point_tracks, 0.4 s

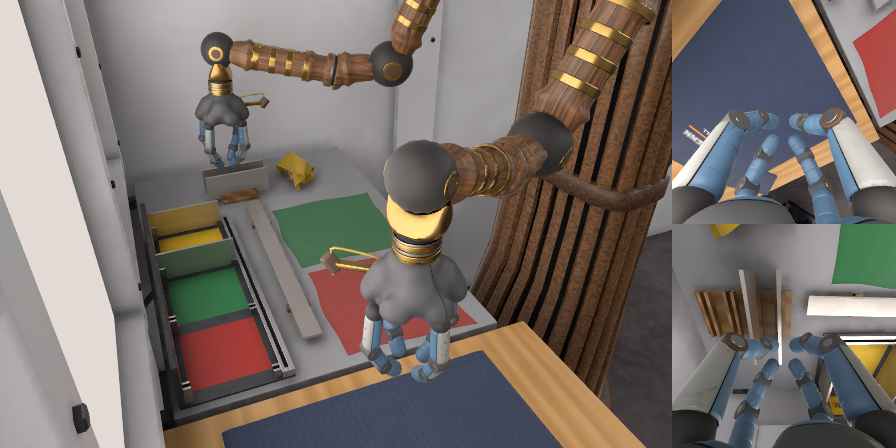R -291 -172 1509, -4 86 51, -41 45 -79, 28, tips 0 -24 178, 24 0 179, 0 23 179, -24 0 179. L 101 185 790, 2 84 54, -48 -47 74, 28, tips 0 24 179, 23 0 179, 0 -23 178, -23 0 178. Base. Camera 794, -2 -84 -54
0: (221.5, 114.0, 1.448)
1: (229.5, 154.3, 1.528)
2: (219.2, 160.9, 1.490)
3: (0.000, -0.024, 0.178)
4: (0.024, 0.000, 0.179)
5: (0.000, 0.023, 0.179)
6: (-0.024, 0.000, 0.179)
10: (412.5, 289.1, 0.725)
11: (398.4, 346.0, 0.808)
12: (418.3, 368.2, 0.773)
13: (0.000, 0.024, 0.179)
14: (0.023, 0.000, 0.179)
15: (0.000, -0.023, 0.178)
16: (-0.023, 0.000, 0.178)
base: (0.000, 0.000, 0.000)

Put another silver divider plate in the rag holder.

0: (228.1, 111.8, 1.509)
1: (235.2, 150.6, 1.590)
2: (225.4, 156.9, 1.552)
5: (0.000, 0.024, 0.179)
10: (412.5, 288.8, 0.726)
11: (398.3, 345.7, 0.808)
12: (418.1, 367.9, 0.773)
13: (0.000, 0.025, 0.178)
15: (0.000, -0.023, 0.179)
16: (-0.023, 0.000, 0.179)
